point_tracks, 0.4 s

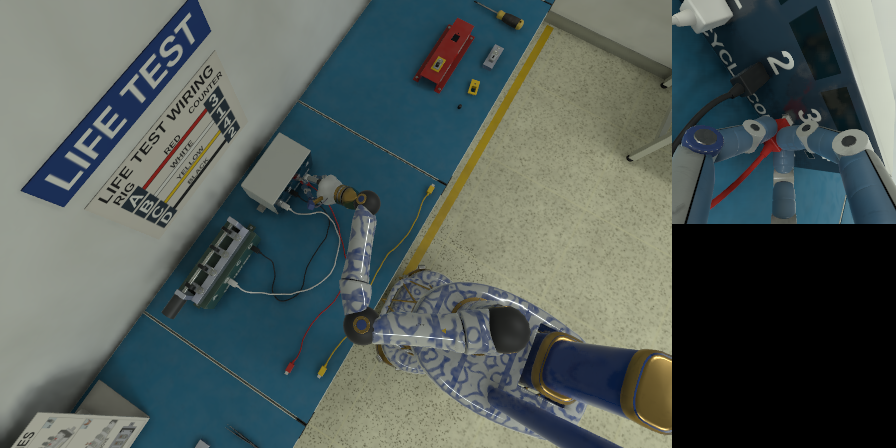R -96 -134 1151, -73 -31 61, 21 -95 -23, 6, tips 0 -15 146, 2 1 139, -13 7 146. Base. Camera 1139, 0 -23 -97
0: (332.1, 190.6, 1.077)
1: (304.3, 184.9, 1.154)
2: (305.8, 177.1, 1.148)
3: (0.000, -0.015, 0.146)
4: (0.002, 0.001, 0.139)
5: (-0.013, 0.007, 0.146)
base: (0.000, 0.000, 0.000)

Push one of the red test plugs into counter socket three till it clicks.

0: (330.3, 189.7, 1.078)
1: (302.9, 183.3, 1.154)
2: (304.1, 177.2, 1.150)
3: (-0.001, 0.000, 0.138)
4: (0.001, 0.001, 0.138)
5: (0.000, -0.011, 0.134)
